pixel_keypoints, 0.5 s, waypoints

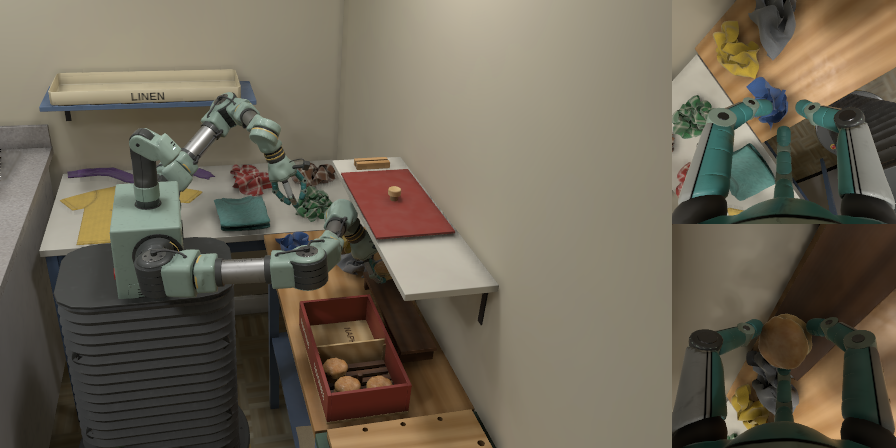R 143 133 1954, 55 66 51, -81 58 12, 54, tips 0 -35 146, 32 19 146, -29 17 146. L -126 -73 2028, 33 80 49, 12 48 -87, 32, tips 0 24 146, 21 -12 146, -20 -12 146. Base. Camera 1156, 4 -87 -49

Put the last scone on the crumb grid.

R507520472537551473522568472t500506498i493495498m506496498 L444414500459470498458457502t500500500i500500500m500500500 B500500500
